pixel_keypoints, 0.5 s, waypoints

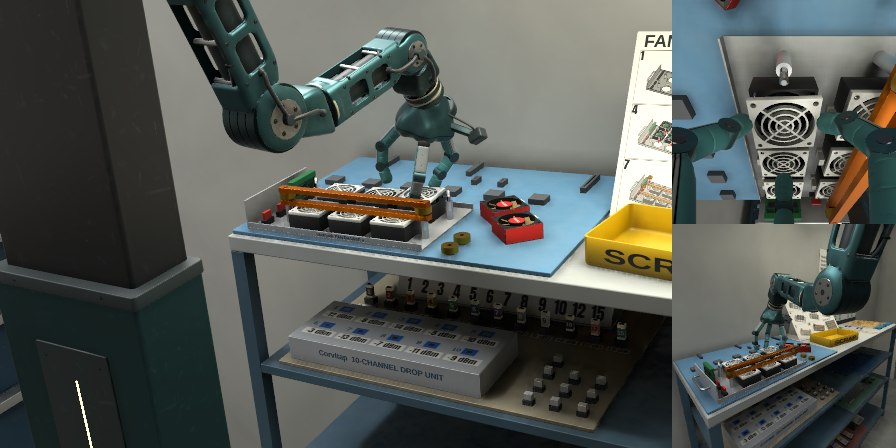R 125 -63 1568, -14 87 48, -88 12 -46, 70, tips 0 -41 152, 37 21 153, -40 23 152. Base. Camera 1444, -11 -93 -35

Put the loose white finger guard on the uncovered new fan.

R590345505595444501556449505t500504499i496497499m500500500 B500500500
